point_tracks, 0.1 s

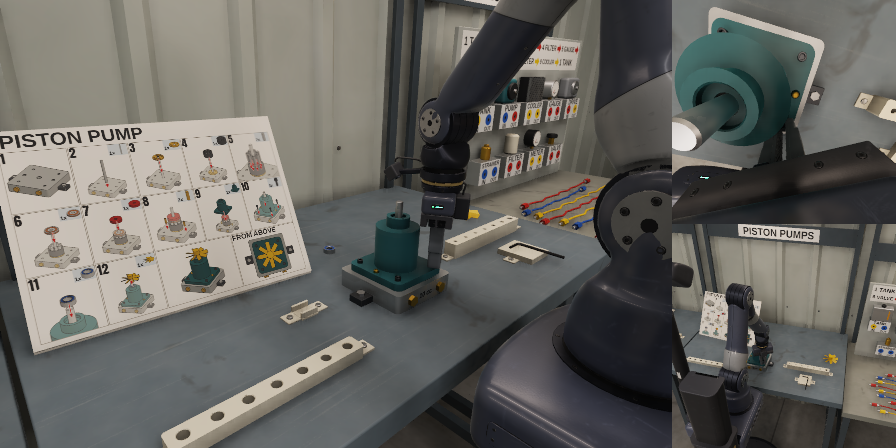R 164 58 713, -1 94 34, 30 -32 90, 8. Base. Camera 352, 1 -94 -34
0: (440.4, 187.7, 0.673)
1: (432.9, 260.9, 0.701)
2: (434.4, 254.3, 0.726)
base: (0.000, 0.000, 0.000)

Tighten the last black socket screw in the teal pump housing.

0: (439.5, 187.9, 0.672)
1: (429.7, 259.7, 0.705)
2: (435.7, 256.0, 0.720)
